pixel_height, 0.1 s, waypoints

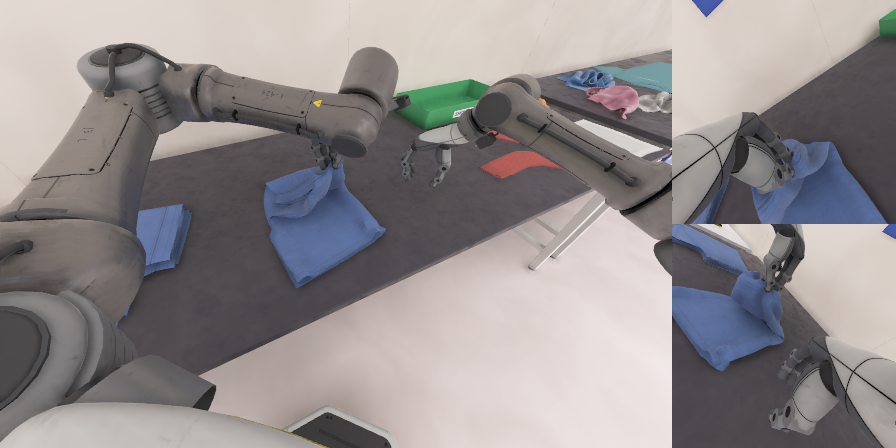R 211 374 517, -1 100 -1, -82 0 57, 44, tips 14 21 134, 25 80 135, 7 81 135, -11 81 131. L -6 321 508, -3 100 6, 55 7 -83, 0, tips 18 -45 133, 24 -60 136, 6 -59 135, -11 -53 132. Base. Head 20 46. Camera 487, 0 72 69, 100 0 0

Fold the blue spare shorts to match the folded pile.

R420178113501499500500t499500500i500500500m500501500r500500500 L338173148501500500500t505462478i496525488m499513493r500500500 B500501500 E497499
